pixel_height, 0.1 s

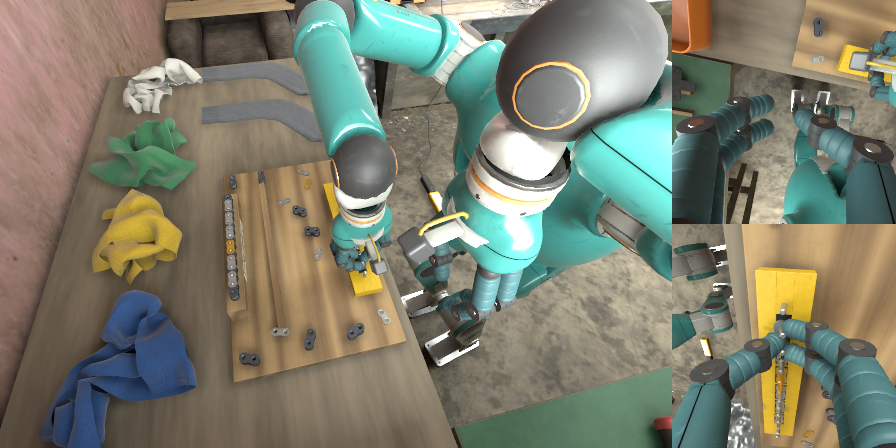R 45 496 311, 5 99 12, -94 9 -32, 0, tips 0 -8 145, 12 7 147, -12 7 146. L 125 326 172, 0 100 0, -38 0 93, 16, tips 0 17 145, 12 -16 147, -12 -16 147. Base. Camera 550, 0 79 61, 100 -1 0

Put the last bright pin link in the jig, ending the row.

R359258051499501501501t500504498i500496499m500497498 L451283224500500500501t500501500i500500499m500500499
